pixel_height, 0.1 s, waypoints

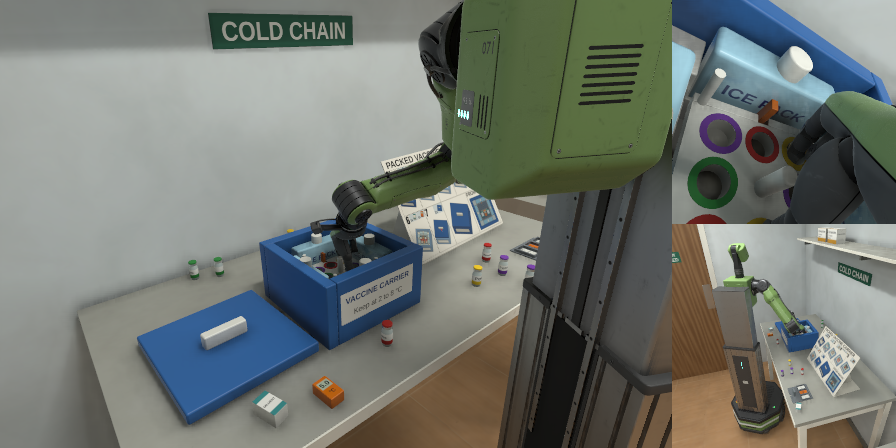R 7 472 859, 11 99 0, -23 3 97, 37, tips 15 8 125, 15 76 125, 6 45 62, -10 43 56. Base. Camera 548, -1 39 92, 100 4 0

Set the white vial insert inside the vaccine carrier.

R345268072500499500486t500520498i503480496m500500500r500500500 B500500500
